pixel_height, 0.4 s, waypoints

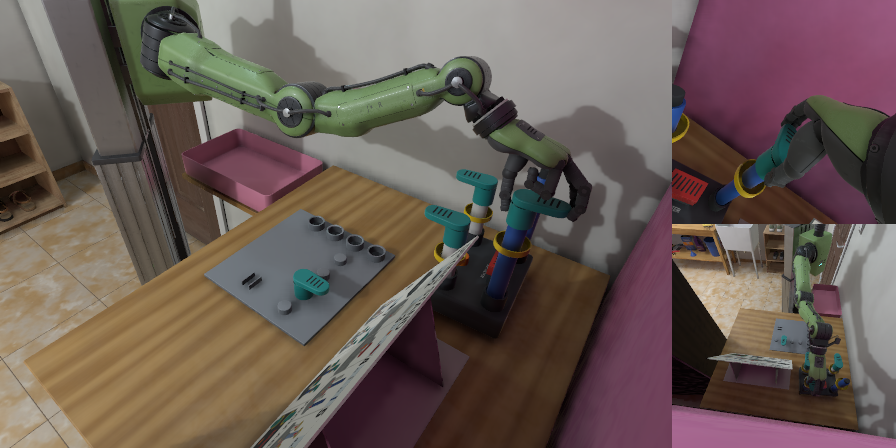R 311 373 527, 15 96 -24, 80 -26 -53, 79, tips 15 -1 125, 23 92 126, 6 94 126, -10 43 56. Base. Camera 662, 0 61 79, 100 0 0

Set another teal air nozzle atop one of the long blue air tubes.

R535211277500500501486t500508501i499498500m501496500r500500500 B500500500
